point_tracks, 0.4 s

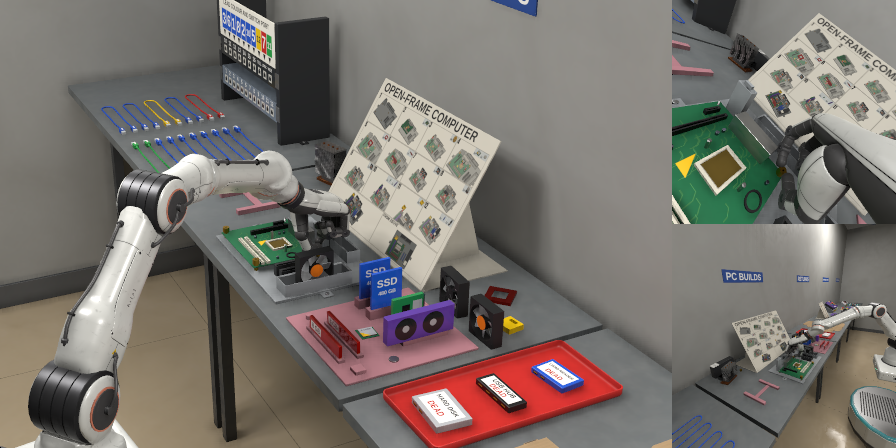R -35 57 2391, 11 86 50, 71 -42 57, 0, tips 14 52 155, 35 76 157, 9 63 99, -14 58 89, -31 58 80. Base. Camera 1888, 0 -91 -42
0: (313.6, 202.5, 2.331)
1: (316.6, 250.1, 2.385)
2: (322.9, 246.3, 2.397)
3: (0.014, 0.052, 0.155)
4: (0.035, 0.076, 0.157)
5: (0.009, 0.063, 0.099)
6: (-0.014, 0.058, 0.089)
7: (-0.031, 0.058, 0.080)
base: (0.000, 0.000, 0.000)

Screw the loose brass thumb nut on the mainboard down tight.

0: (313.5, 202.9, 2.331)
1: (316.5, 250.6, 2.386)
2: (322.9, 246.6, 2.397)
3: (0.026, 0.060, 0.150)
4: (0.030, 0.069, 0.151)
7: (-0.030, 0.058, 0.079)
